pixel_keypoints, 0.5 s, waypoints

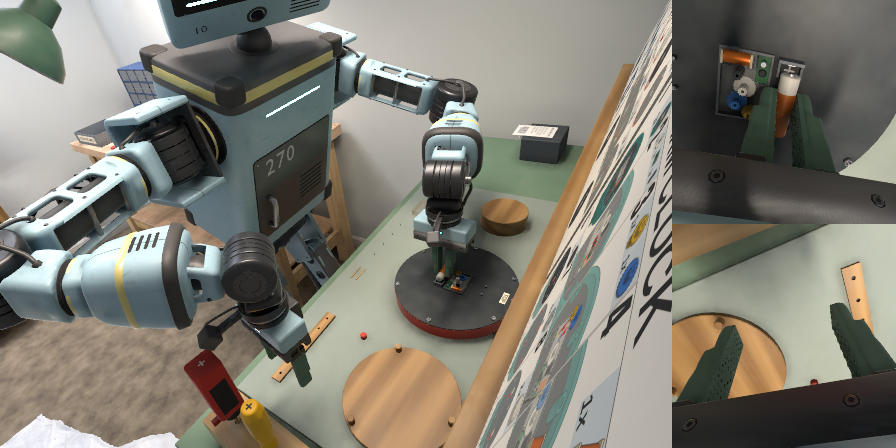R -77 223 630, 17 81 57, -70 -31 65, 70. L 225 93 826, 14 84 53, -78 -24 58, 13. Base. Camera 651, -18 -80 -57

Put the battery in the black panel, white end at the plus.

R431630500 L606499508601567505612572509
